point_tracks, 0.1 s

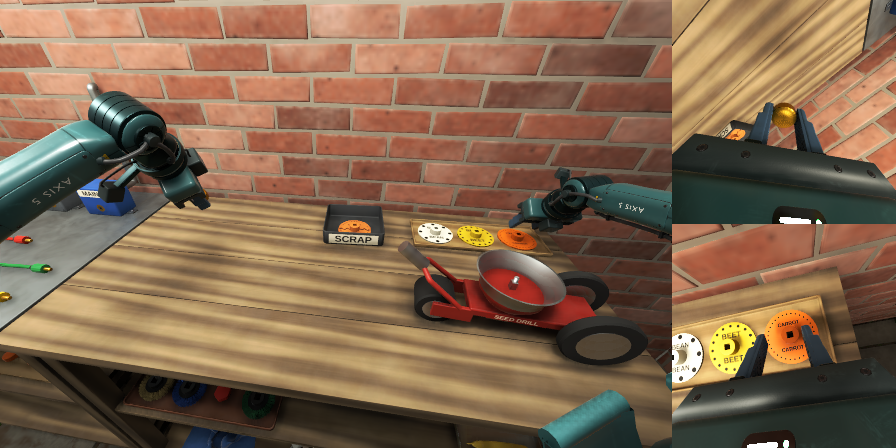R 508 0 727, 8 30 95, 99 7 -10, 48. L -271 -56 534, -6 33 94, -52 -82 25, 30. Base. Camera 480, 0 -82 -57
0: (554.6, 207.1, 0.613)
1: (510.1, 222.3, 0.730)
2: (537.1, 223.9, 0.723)
10: (166.1, 161.9, 0.421)
11: (193.3, 184.8, 0.541)
12: (203.1, 205.0, 0.528)
base: (0.000, 0.000, 0.000)

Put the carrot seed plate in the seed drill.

0: (550.1, 212.2, 0.632)
1: (508.4, 226.2, 0.750)
2: (533.2, 227.7, 0.743)
10: (166.2, 161.8, 0.422)
11: (196.2, 190.6, 0.537)
12: (200.2, 198.8, 0.532)
